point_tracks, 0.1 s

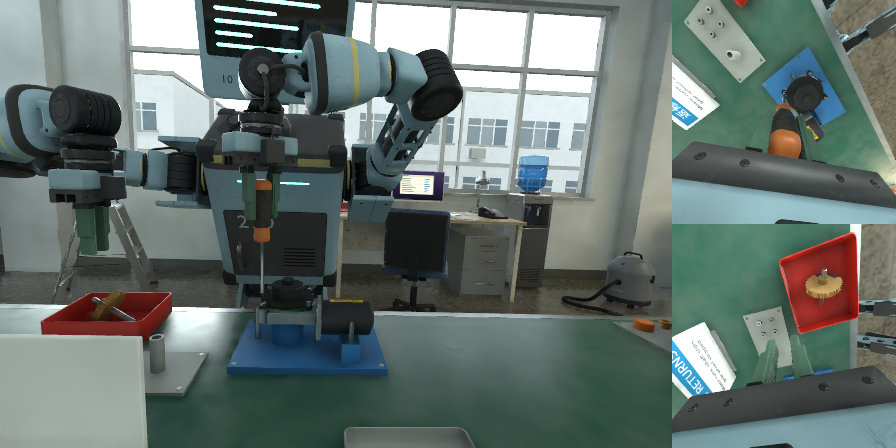R -392 35 553, -4 99 14, -3 -14 99, 19. L -122 -20 555, -3 99 14, 74 -7 67, 29. Base. Camera 318, 4 -99 -15
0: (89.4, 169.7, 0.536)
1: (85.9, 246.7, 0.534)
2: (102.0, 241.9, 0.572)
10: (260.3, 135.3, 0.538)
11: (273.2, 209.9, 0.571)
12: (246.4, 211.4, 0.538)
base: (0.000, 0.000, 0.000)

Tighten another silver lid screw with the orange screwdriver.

0: (89.4, 169.7, 0.536)
1: (85.8, 246.7, 0.534)
2: (101.9, 241.8, 0.573)
10: (259.8, 137.1, 0.536)
11: (264.3, 212.0, 0.562)
12: (255.1, 213.0, 0.545)
